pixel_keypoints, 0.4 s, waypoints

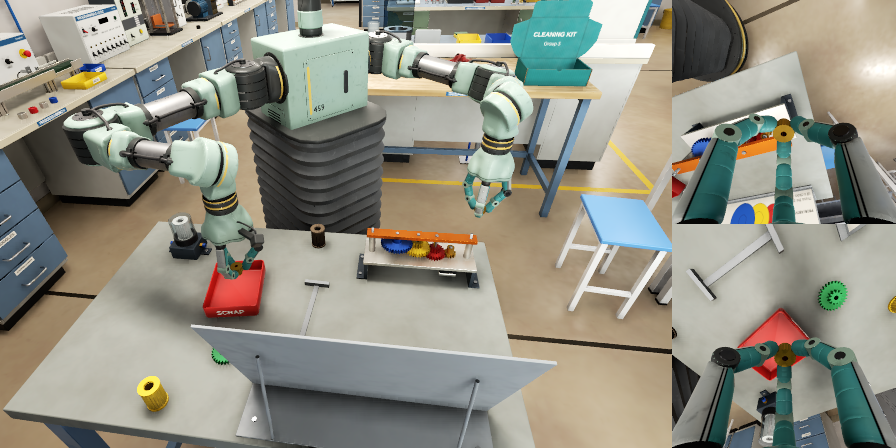R -203 87 791, 3 79 61, -94 23 -26, 19, tips 0 -16 146, 16 9 146, -15 9 146. L 334 -38 887, 3 79 62, 100 -6 3, 19, tips 0 17 146, 15 -9 146, -15 -9 146. Base. Camera 687, -3 -79 -61

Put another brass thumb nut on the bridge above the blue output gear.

R438467535450533533440540531t500512494i485491492m515491492 L649424458642492464633497456t500488494i484507492m516510491 B500500500
